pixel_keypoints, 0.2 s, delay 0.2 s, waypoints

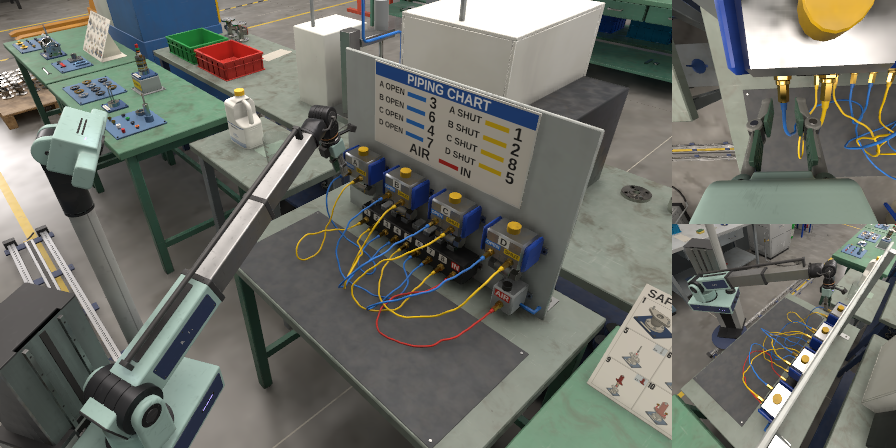R 16 -192 1698, 25 65 72, 64 44 -63, 28. Base. Camera 1125, -4 -79 -61

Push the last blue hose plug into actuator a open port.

R475367453477401464493416448 B500500500
